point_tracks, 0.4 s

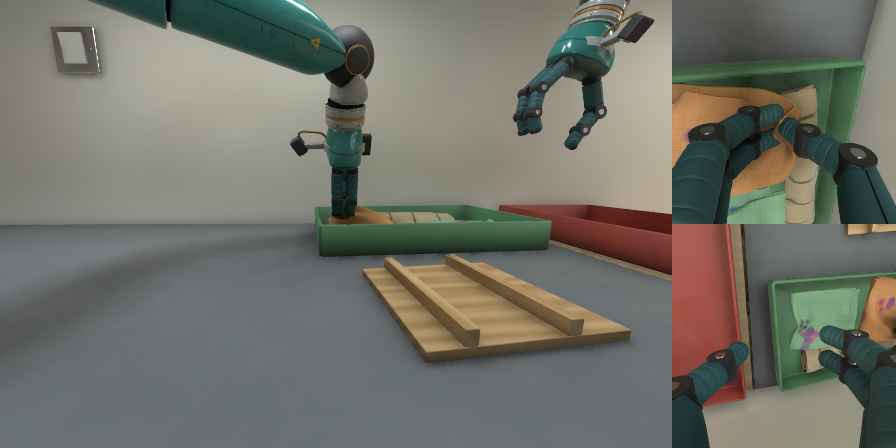R 336 -144 429, -27 95 15, -96 -25 -15, 59, tips 0 -39 146, 12 38 147, -12 38 147. L 11 -30 504, -1 82 58, -4 -58 82, 0, tips 0 4 142, 12 -8 146, -12 -8 145. Base. Head 0 10. Camera 112, 0 -98 -18
0: (582.7, 49.5, 0.411)
1: (572.7, 137.9, 0.435)
2: (529.6, 122.7, 0.424)
3: (0.000, -0.039, 0.146)
4: (0.012, 0.038, 0.147)
5: (-0.012, 0.038, 0.147)
10: (343.2, 141.6, 0.434)
11: (340.8, 203.7, 0.512)
12: (341.5, 209.5, 0.495)
13: (0.000, 0.004, 0.142)
14: (0.012, -0.008, 0.146)
15: (-0.012, -0.008, 0.145)
base: (0.000, 0.000, 0.000)
head: (-0.001, 0.176)

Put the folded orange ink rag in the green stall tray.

0: (582.7, 49.5, 0.411)
1: (572.9, 137.9, 0.435)
2: (529.4, 122.7, 0.424)
10: (343.2, 144.2, 0.437)
11: (340.8, 205.6, 0.515)
12: (341.4, 211.5, 0.498)
13: (0.000, 0.008, 0.142)
14: (0.012, -0.008, 0.145)
15: (-0.012, -0.009, 0.144)
head: (0.000, 0.176)
